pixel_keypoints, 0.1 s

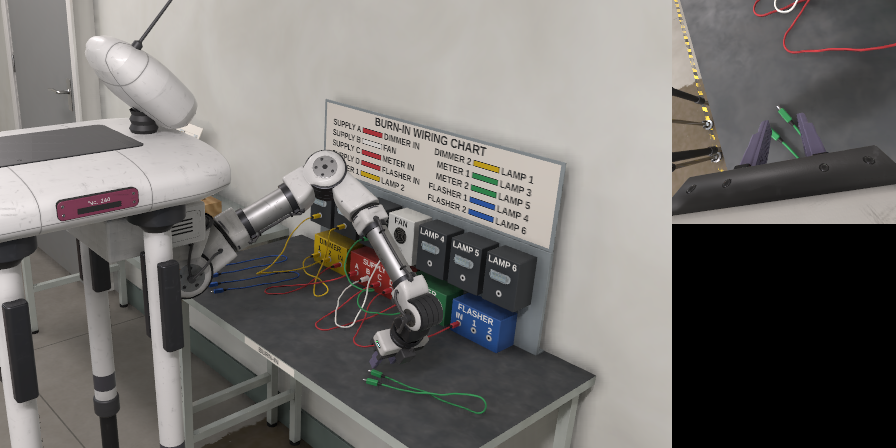R 106 303 1667, -30 57 77, 88 -14 45, 37. Camera 922, 4 -93 -35

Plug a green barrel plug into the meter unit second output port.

R565667503534706503556699503
